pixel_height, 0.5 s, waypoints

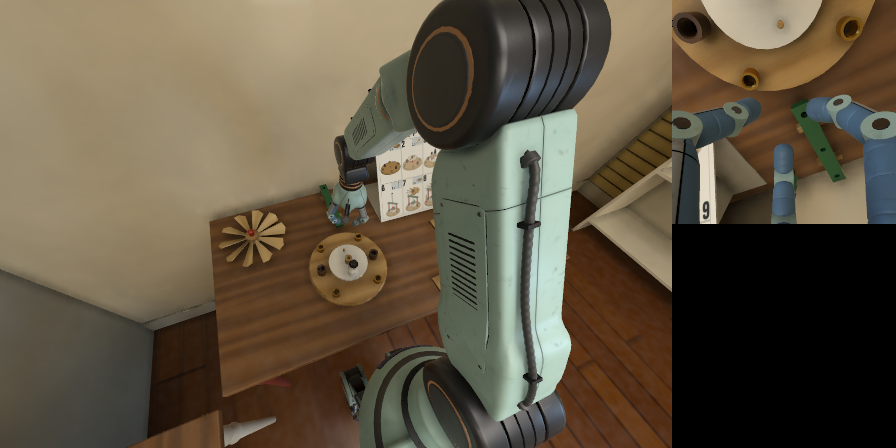R 34 591 446, -2 100 4, -79 -4 62, 42, tips 0 -29 146, 25 14 147, -25 15 147. Base. Camera 725, 0 81 58, 100 0 0

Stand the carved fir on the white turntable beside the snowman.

R349189121503530499499t500500500i499500500m500500500 B500500500
